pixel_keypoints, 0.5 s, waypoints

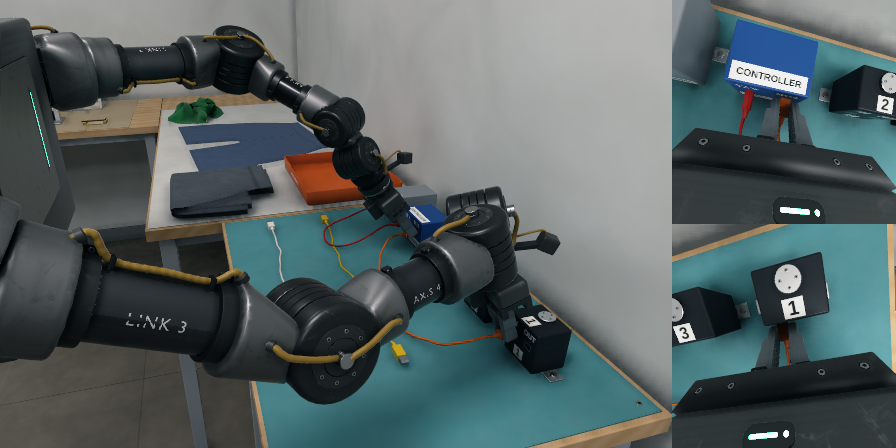R 258 159 765, 34 81 49, 27 41 -87, 14. L 157 11 1080, 56 67 49, 28 41 -87, 14. Base. Camera 522, 0 -90 -43

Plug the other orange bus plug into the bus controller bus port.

R651563499658639507675666490 L542447499574512495566499503
